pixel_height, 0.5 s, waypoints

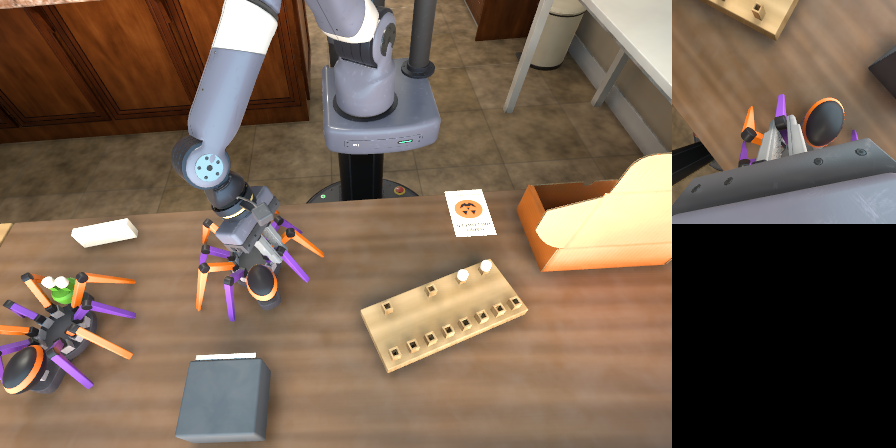R -149 590 374, 35 93 -14, -39 0 -92, 12. Base. Camera 687, -6 80 59, 100 7 0

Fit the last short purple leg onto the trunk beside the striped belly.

R277255087501500501488
